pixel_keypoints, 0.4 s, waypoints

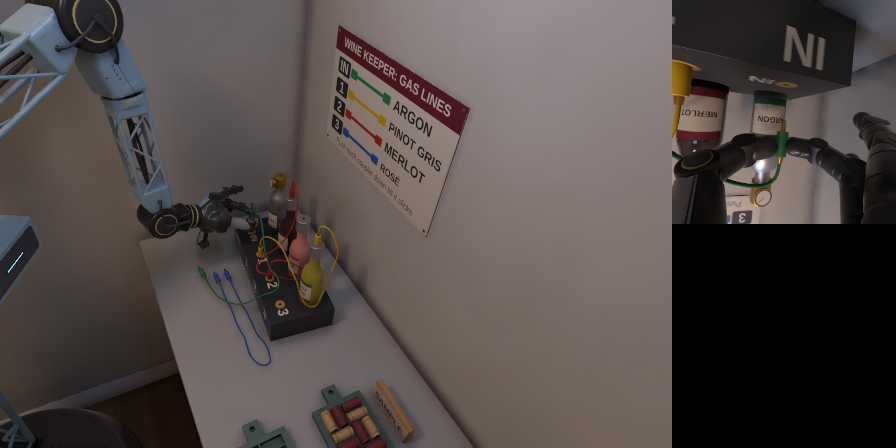R -245 -33 1256, 68 -6 73, -66 -50 56, 7, tips 0 -19 158, 30 93 177, 0 11 160, -30 94 177. Base. Camera 942, 12 -76 -64

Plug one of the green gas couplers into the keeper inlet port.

R380494510416493512413488508t500506497i500500500m500490495r500500500 B500500499
